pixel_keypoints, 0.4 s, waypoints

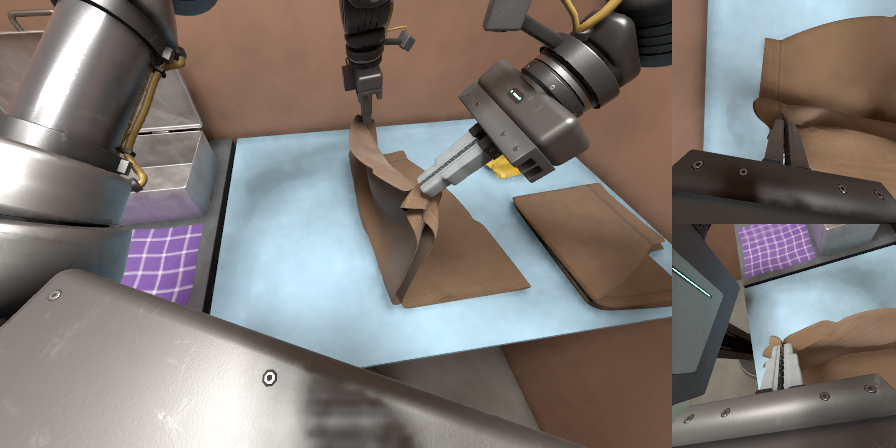R 115 -50 291, -58 52 62, -11 -81 58, 3. L 71 -251 567, 13 51 85, 11 85 -52, 4. Base. Head 17 54. Camera 1350, 0 -58 -81

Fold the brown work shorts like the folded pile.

R671299534575437521570421511 L503256504509341508508334501 B500500460 E500500
